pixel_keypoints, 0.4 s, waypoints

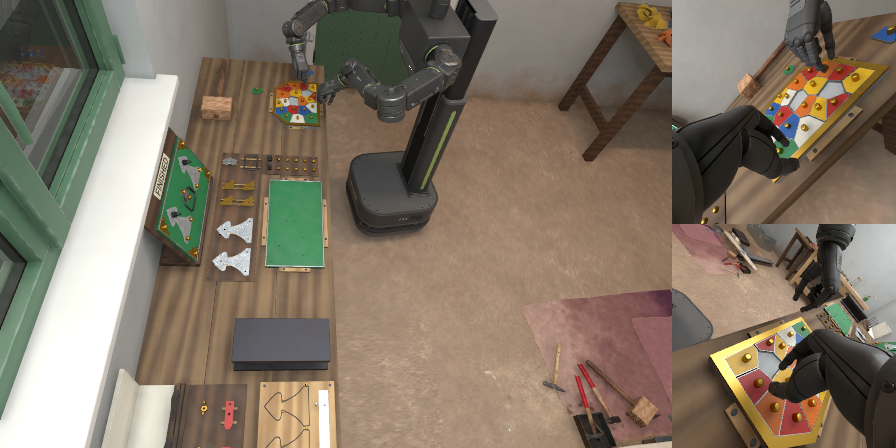R -141 -611 1873, -10 57 81, 38 78 -50, 11, tips 13 23 105, 13 56 105, 5 38 59, -8 33 53, -19 34 47. L -44 -493 1782, -11 57 81, 99 14 4, 10, tips 12 -23 105, 12 -55 106, 6 -36 62, -9 -34 56, -18 -33 50. Base. Camera 1251, 11 -57 -81

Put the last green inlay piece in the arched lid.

R432246484435281486430287485t500500500i500500500m500500503r500500502l500500501 L491280500490318500485316500t500500500i500500500m500500500r500500499l500500500
